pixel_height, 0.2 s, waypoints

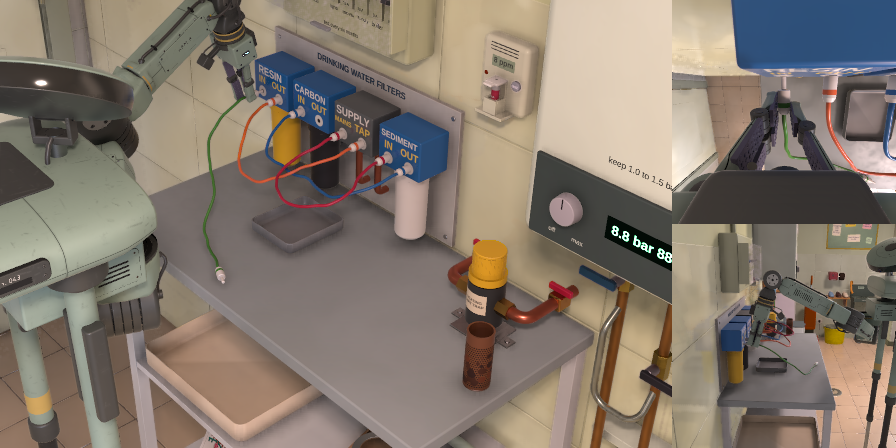R -188 977 2040, 16 96 24, 65 8 -75, 15. Base. Camera 1190, 0 54 84, 100 0 0

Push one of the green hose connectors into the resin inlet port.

R250088213501500499485 B500500500
